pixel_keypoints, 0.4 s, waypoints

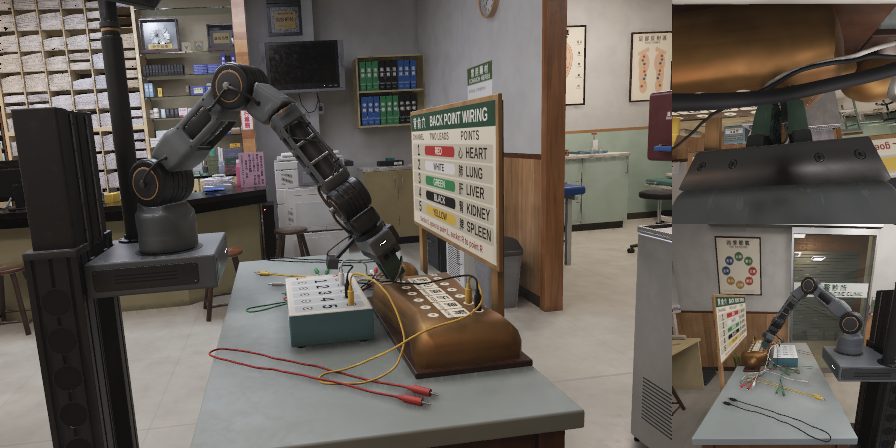R 123 101 1113, 51 80 30, -34 -13 93, 11. Base. Camera 390, -6 -98 -16

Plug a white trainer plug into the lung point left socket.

R529515503558583507554580499 B500500500
